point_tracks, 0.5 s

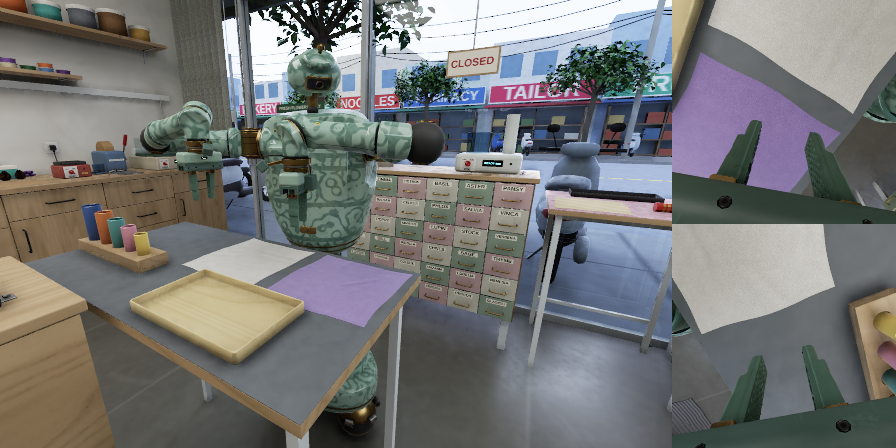R -383 -84 904, -2 96 28, -63 20 -75, 35. L -93 -12 786, 0 96 29, 26 -28 92, 43. Base. Camera 346, -1 -96 -28
0: (198.3, 151.5, 0.870)
1: (211.5, 192.7, 0.925)
2: (193.2, 195.3, 0.883)
10: (296.0, 170.3, 0.752)
11: (302.3, 215.1, 0.815)
12: (293.1, 221.8, 0.757)
base: (0.000, 0.000, 0.000)

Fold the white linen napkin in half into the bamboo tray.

0: (215.0, 176.7, 0.888)
1: (226.8, 215.5, 0.944)
2: (210.9, 219.5, 0.899)
10: (278.7, 182.8, 0.764)
11: (288.1, 226.8, 0.821)
12: (274.0, 232.5, 0.776)
